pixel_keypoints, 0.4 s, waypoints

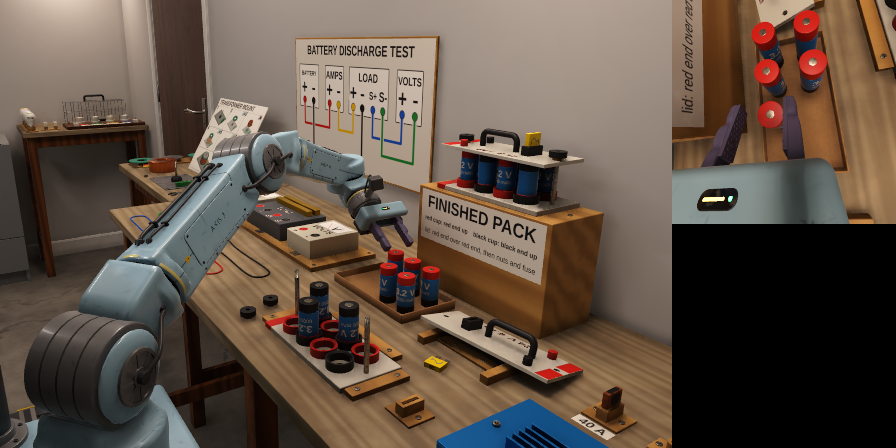R 101 39 1143, 43 76 -50, -85 15 -51, 44. Camera 467, 0 -96 -29

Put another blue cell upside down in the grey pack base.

R523483507
